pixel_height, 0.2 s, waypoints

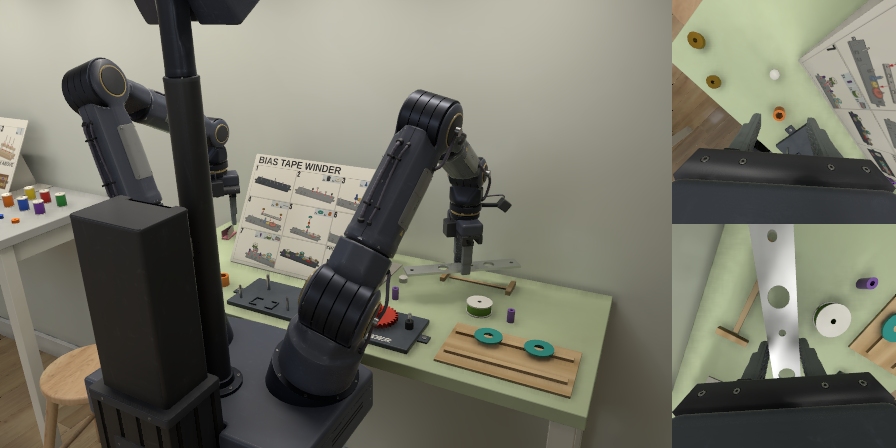R 277 584 1203, 0 100 0, 13 0 -99, 40. L -301 512 1327, 0 100 0, 96 0 28, 61. Base. Camera 663, -1 37 93, 100 2 0

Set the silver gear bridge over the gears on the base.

R456263088500482500490 L218220151 B500500500
